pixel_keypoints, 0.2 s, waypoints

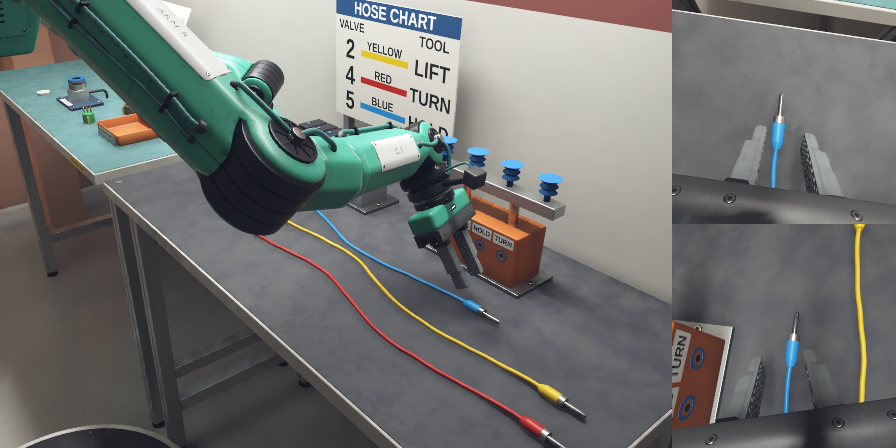R 202 77 973, 43 90 13, -58 38 -72, 38. L -209 -168 1437, -30 56 77, 82 -26 51, 34. Base. Camera 581, 0 -88 -47

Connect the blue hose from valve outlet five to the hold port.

R601493505640585503623610504 L417350509416399508396407507 B500500500
